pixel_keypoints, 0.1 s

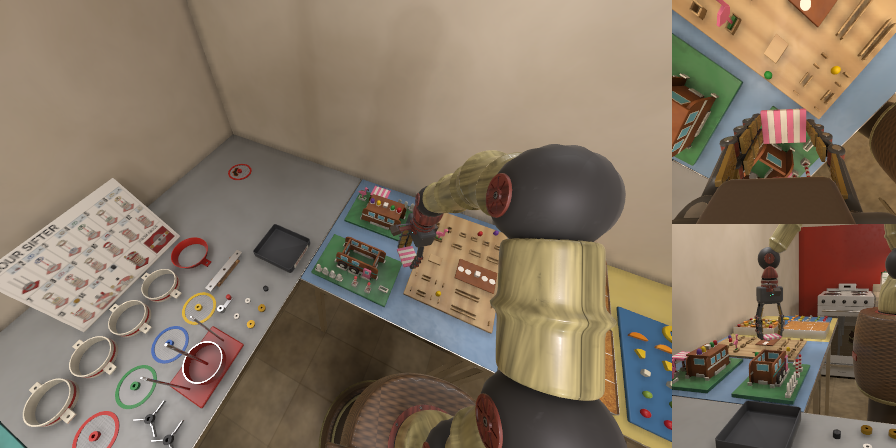R 247 102 924, 0 58 81, 22 79 -57, 70. Base. Camera 935, 0 -59 -81

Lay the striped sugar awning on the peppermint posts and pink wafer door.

R572517489558532485571561493 B500500500
